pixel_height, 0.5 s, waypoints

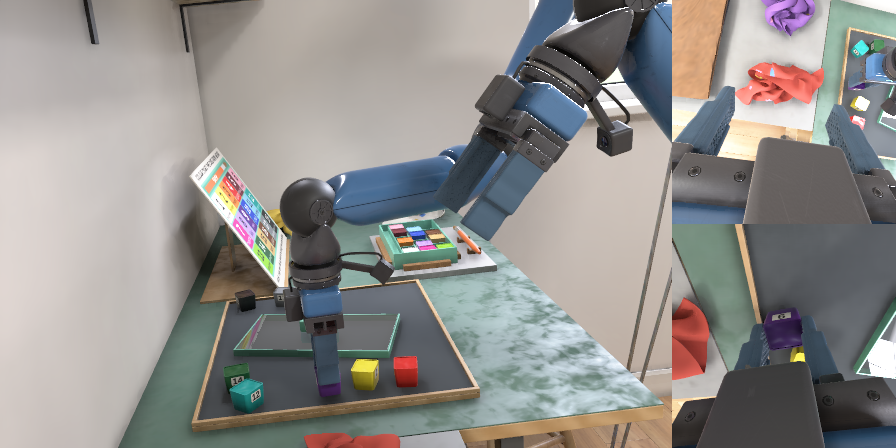R -53 402 781, -1 100 0, -15 0 99, 35. L 106 144 568, -64 77 -5, -7 0 100, 94. Camera 457, -2 25 97, 100 10 0

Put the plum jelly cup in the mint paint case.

R339311105500500500490 L465206313
